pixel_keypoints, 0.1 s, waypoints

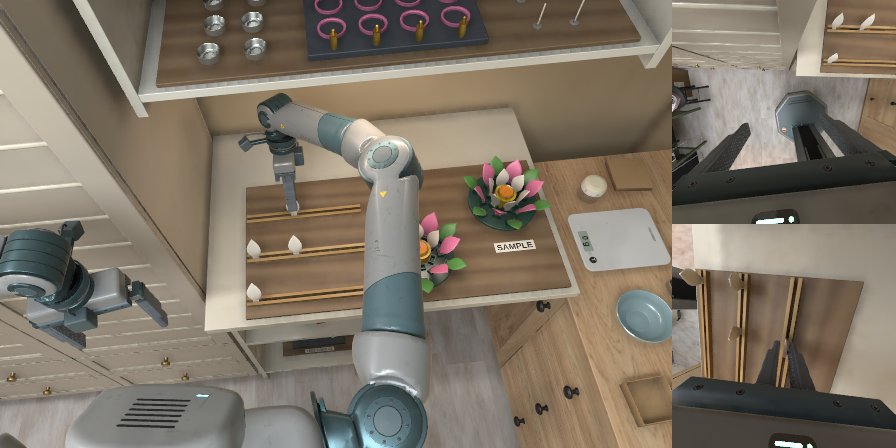R -112 -53 1262, 7 75 66, -7 -65 75, 16. L -365 179 838, 4 50 86, 96 -24 10, 128. Base. Camera 1120, -4 -50 -86

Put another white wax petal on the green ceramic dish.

R449409500456473502456462498 L253617500329638500242672500 B499500500
